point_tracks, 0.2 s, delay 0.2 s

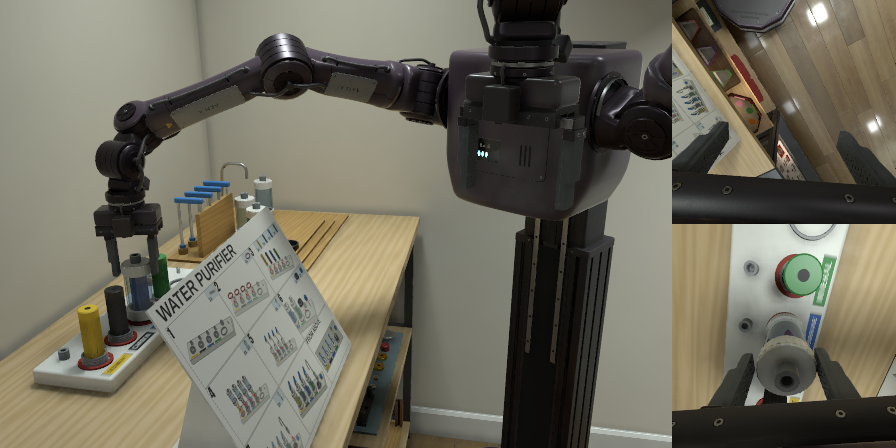R -378 84 1181, 3 95 32, 100 -4 3, 60. L 196 -41 693, 2 95 32, 68 22 -70, 110. Base. Camera 1363, -2 -95 -32
0: (126.1, 206.4, 1.143)
1: (113.0, 268.1, 1.180)
2: (155.9, 266.5, 1.182)
10: (520.3, 75.0, 0.654)
11: (567.6, 197.2, 0.647)
12: (464.2, 176.1, 0.738)
base: (0.000, 0.000, 0.000)

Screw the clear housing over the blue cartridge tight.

0: (126.6, 205.9, 1.143)
1: (112.2, 269.9, 1.169)
2: (156.5, 263.8, 1.194)
10: (520.3, 75.0, 0.654)
11: (567.7, 197.3, 0.647)
12: (464.2, 176.2, 0.738)
